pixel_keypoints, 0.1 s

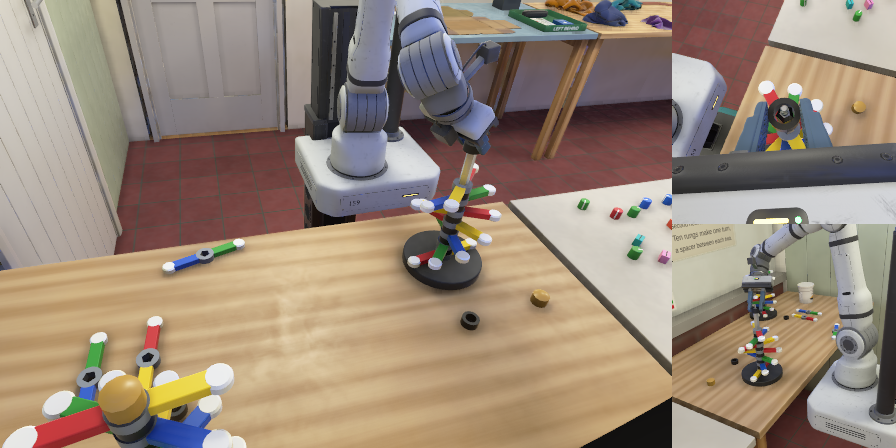R 241 -143 747, 52 30 80, 61 52 -59, 31. Base. Camera 1522, 5 -78 -63

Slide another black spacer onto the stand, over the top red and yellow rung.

R611353529621393523642410528
